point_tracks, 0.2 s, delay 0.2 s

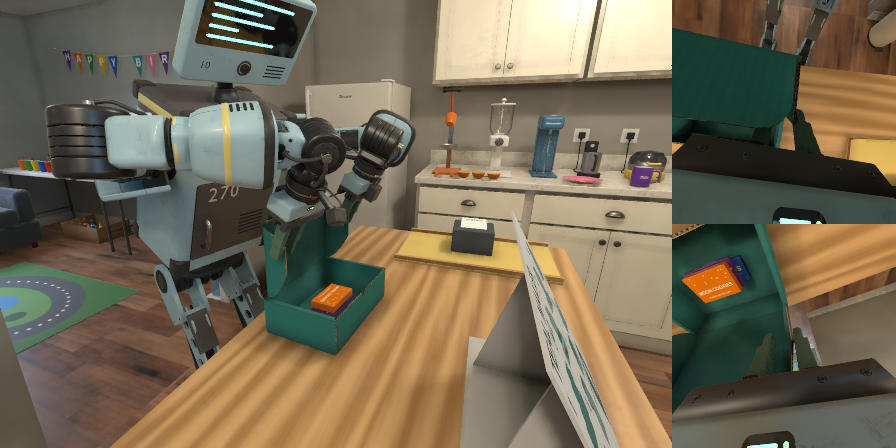R -97 46 638, -35 80 49, -53 26 -81, 26. L 20 -13 823, -37 80 48, 51 -26 82, 26. Base. Camera 1274, -1 -95 -30
0: (301.4, 193.1, 0.579)
1: (289.9, 244.2, 0.657)
2: (273.5, 252.4, 0.619)
10: (364.1, 174.0, 0.765)
11: (348.1, 215.3, 0.842)
12: (338.7, 220.2, 0.804)
base: (0.000, 0.000, 0.000)

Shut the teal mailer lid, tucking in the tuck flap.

0: (285.8, 194.5, 0.515)
1: (291.7, 251.1, 0.597)
2: (267.4, 258.9, 0.571)
10: (383.7, 165.2, 0.803)
11: (364.1, 209.3, 0.860)
12: (363.6, 214.1, 0.817)
